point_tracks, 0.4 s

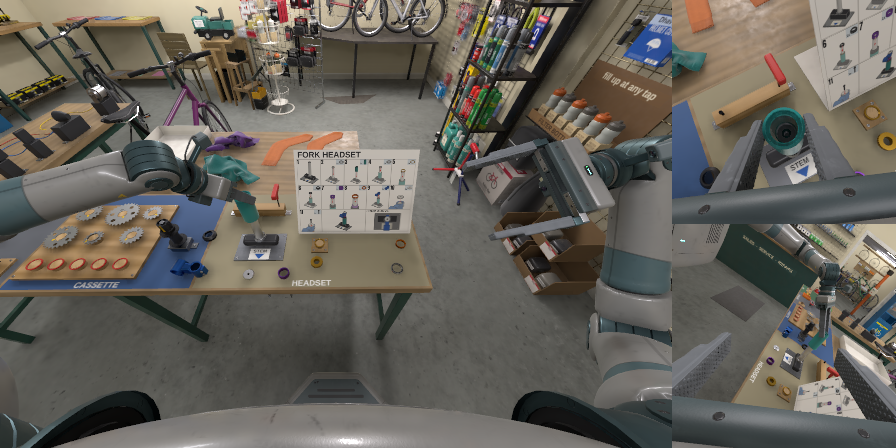R 273 -46 412, -96 24 15, -19 -94 27, 128. L -270 -76 646, 20 10 97, 94 26 -22, 49. Base. Head 0 50. Camera 677, 0 -64 -77
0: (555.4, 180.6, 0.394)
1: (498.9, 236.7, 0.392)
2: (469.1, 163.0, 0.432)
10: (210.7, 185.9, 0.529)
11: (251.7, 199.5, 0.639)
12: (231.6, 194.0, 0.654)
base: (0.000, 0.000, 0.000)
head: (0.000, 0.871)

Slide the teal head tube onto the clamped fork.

0: (555.5, 180.6, 0.394)
1: (499.0, 236.7, 0.393)
2: (469.2, 162.9, 0.432)
10: (223.0, 208.7, 0.587)
11: (256.9, 217.1, 0.698)
12: (241.6, 212.6, 0.711)
